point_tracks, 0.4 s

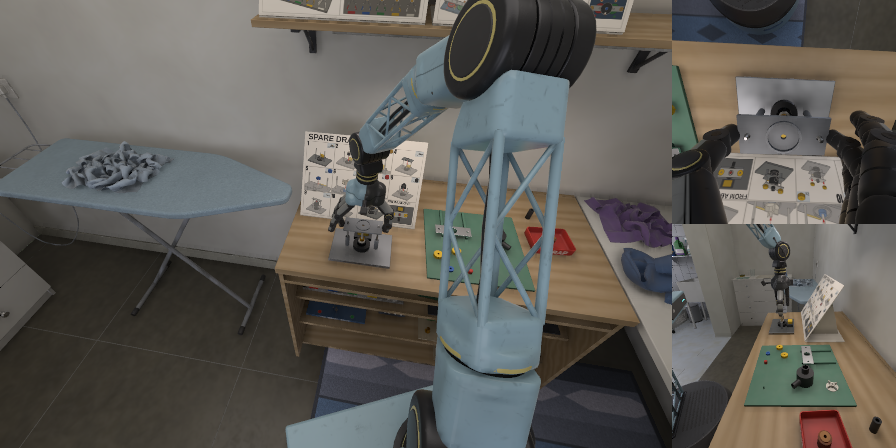R 85 0 1009, 0 71 71, -98 -13 13, 114, tips 0 -70 176, 30 95 176, 0 67 178, -30 95 177. Camera 1638, 0 -70 -71
0: (364.6, 193.2, 0.924)
1: (383.7, 225.6, 1.000)
2: (341.1, 220.1, 1.018)
3: (0.000, -0.070, 0.176)
4: (0.030, 0.095, 0.176)
5: (0.000, 0.067, 0.178)
6: (-0.030, 0.095, 0.177)

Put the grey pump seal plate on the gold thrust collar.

0: (364.5, 195.4, 0.929)
1: (381.1, 227.1, 1.006)
2: (343.4, 222.2, 1.022)
3: (0.000, -0.055, 0.177)
5: (0.000, 0.042, 0.179)
